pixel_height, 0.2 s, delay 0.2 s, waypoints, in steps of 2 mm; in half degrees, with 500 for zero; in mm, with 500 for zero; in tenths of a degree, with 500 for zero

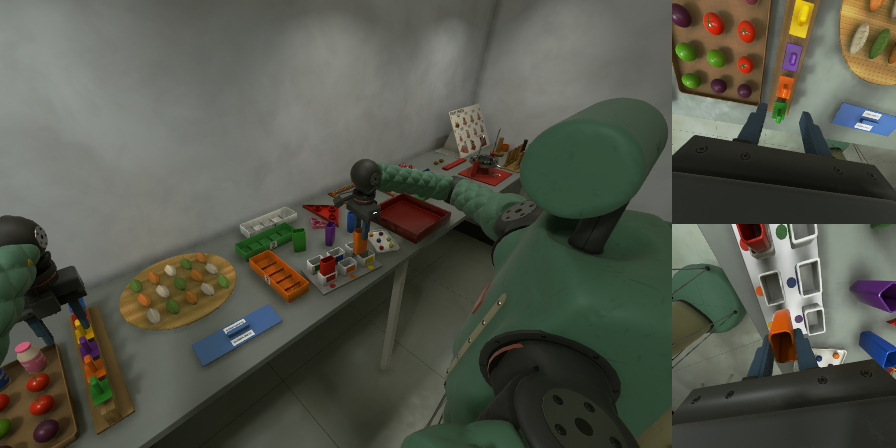R 93 575 850, 0 100 0, -57 0 82, 27. L -516 513 408, 0 100 0, 74 0 67, 46. Base. Camera 1515, 1 54 84, 100 -2 0

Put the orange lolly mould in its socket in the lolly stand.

R348240468500500500494 L065329501500500500500 B500500500
